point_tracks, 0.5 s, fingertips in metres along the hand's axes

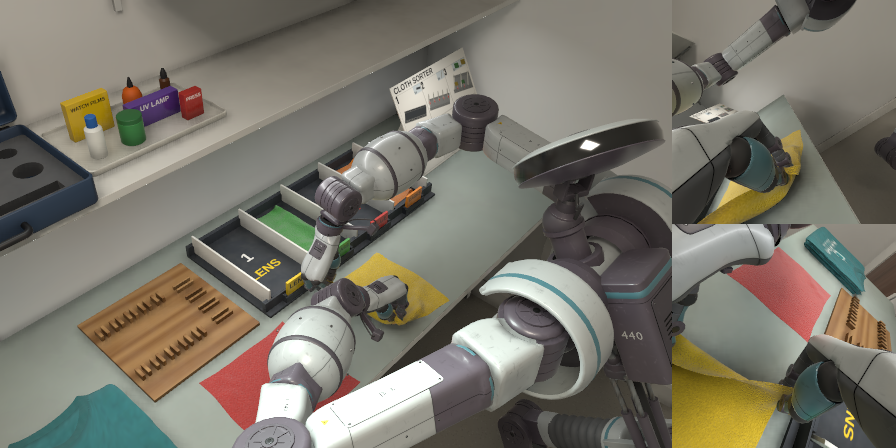R -22 150 1559, 13 53 84, -63 69 -34, 0, tips 18 50 153, 30 60 154, 6 59 153. L 138 217 1478, 21 57 79, -63 70 -34, 0, tips 16 -56 152, 32 -62 154, 5 -67 158. Base. Camera 1131, 2 -78 -63
0: (318.7, 260.1, 1.459)
1: (328.6, 280.2, 1.563)
2: (323.5, 286.0, 1.556)
3 thumb: (0.018, 0.050, 0.153)
4 index: (0.030, 0.060, 0.154)
5 middle: (0.006, 0.059, 0.153)
10: (385.9, 289.8, 1.383)
11: (390.6, 317.6, 1.475)
12: (395.7, 311.3, 1.482)
13 thumb: (0.016, -0.056, 0.152)
14 index: (0.032, -0.062, 0.154)
15 middle: (0.005, -0.067, 0.158)
base: (0.000, 0.000, 0.000)

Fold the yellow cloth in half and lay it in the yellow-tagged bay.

0: (318.7, 260.1, 1.459)
1: (332.7, 275.5, 1.568)
2: (319.3, 290.8, 1.550)
3 thumb: (0.022, 0.031, 0.153)
4 index: (0.029, 0.085, 0.155)
5 middle: (0.005, 0.082, 0.154)
10: (385.9, 289.8, 1.383)
11: (385.6, 323.9, 1.468)
12: (400.7, 305.2, 1.488)
13 thumb: (0.022, -0.028, 0.153)
14 index: (0.029, -0.089, 0.154)
15 middle: (0.006, -0.087, 0.154)
